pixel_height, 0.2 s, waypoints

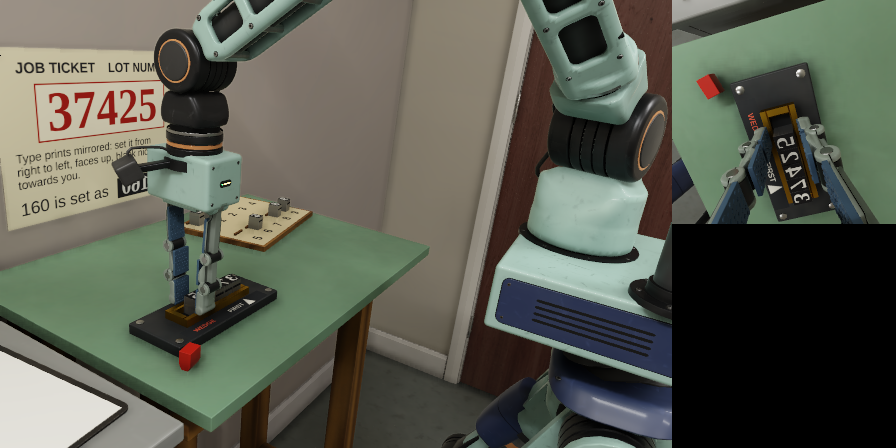R -150 328 618, 0 100 0, -87 0 50, 31. Base. Camera 377, 3 33 94, 99 -10 0

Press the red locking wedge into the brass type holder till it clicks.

R191282060500500500500 B500500500
